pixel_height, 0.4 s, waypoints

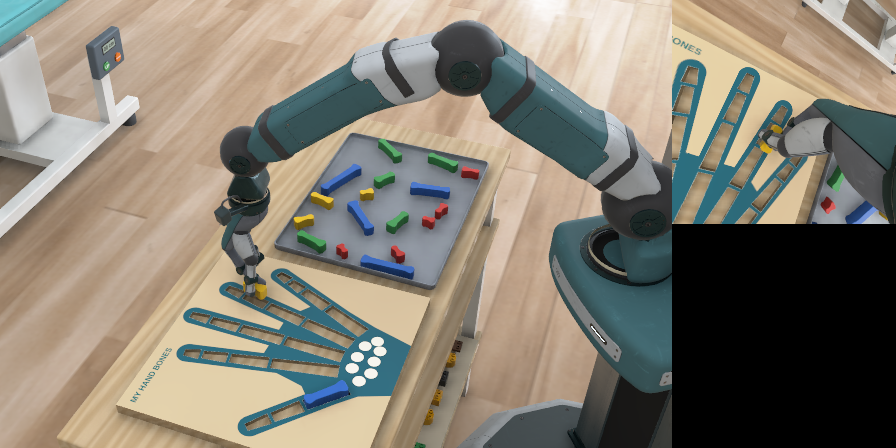R -122 953 1010, 46 80 -38, -62 60 51, 0, tips 47 46 119, 21 45 120, 5 41 64. Base. Camera 1001, 0 64 77, 100 0 0

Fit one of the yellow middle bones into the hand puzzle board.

R262282045500501500500t498502500i500500500m500499500 B500500500
